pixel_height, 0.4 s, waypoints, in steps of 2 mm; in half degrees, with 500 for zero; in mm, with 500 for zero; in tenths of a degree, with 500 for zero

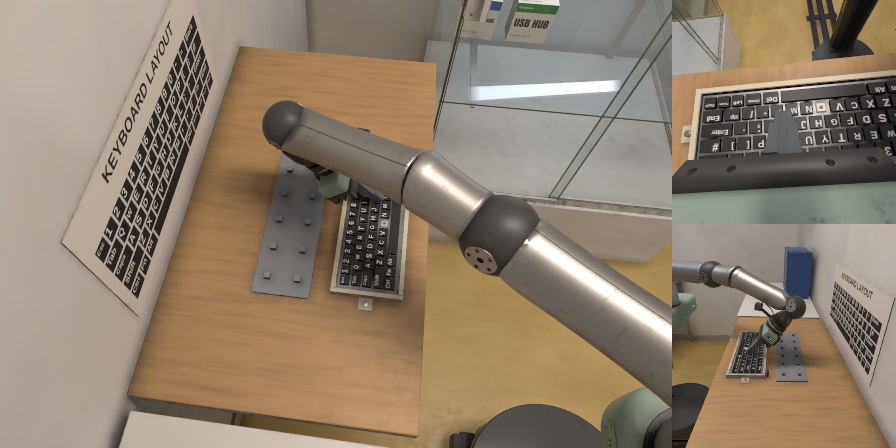R 68 770 499, 66 74 -9, -14 1 -99, 0. Base. Camera 1652, -1 87 49, 100 1 0

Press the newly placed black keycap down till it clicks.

R374198432499500500500 B500500500
